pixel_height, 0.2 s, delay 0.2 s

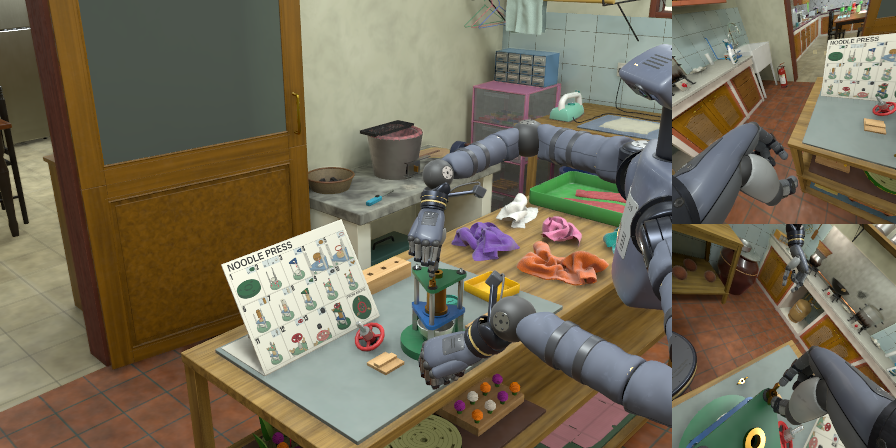R 203 725 1511, 0 100 0, -34 0 -94, 8, tips 15 30 125, 15 63 125, 6 43 74, -10 40 66, -21 39 59. L 168 743 1107, 4 91 42, 100 0 -9, 15, tips 15 -26 124, 15 -68 125, 7 -43 74, -10 -40 66, -22 -39 59. Base. Camera 978, -1 37 93, 100 3 0

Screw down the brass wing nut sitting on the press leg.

R432272243500409501499t501501499i499500500m500500500r500500500l500500500 L441374234500500500501t500500500i500500500m500500500r500500500l500500500 B500500500
